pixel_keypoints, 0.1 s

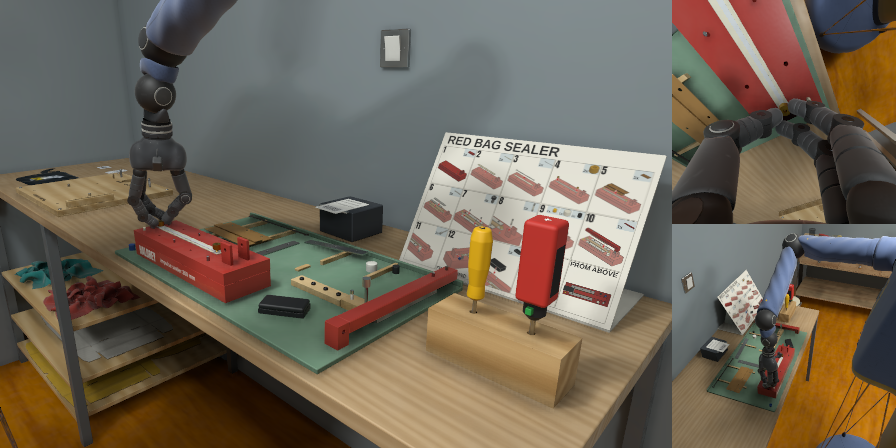R -381 -17 1092, -10 91 39, -97 0 -25, 0, tips 0 -13 175, 15 14 178, -15 0 173. Camera 406, 0 -95 -30

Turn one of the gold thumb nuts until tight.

R322408499329487499319487499t500498500i500502500m500502500
